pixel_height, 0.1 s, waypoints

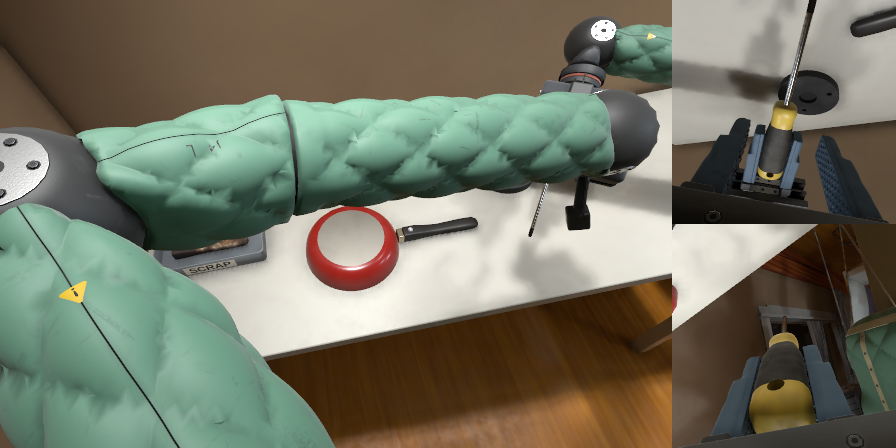R 335 508 485, -38 48 -79, 90 -1 -44, 31. L 304 469 417, 24 82 52, -90 -1 44, 54. Base. Camera 716, -8 81 58, 100 10 0

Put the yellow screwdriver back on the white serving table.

R554155208500500500469 L557170247 B500500500
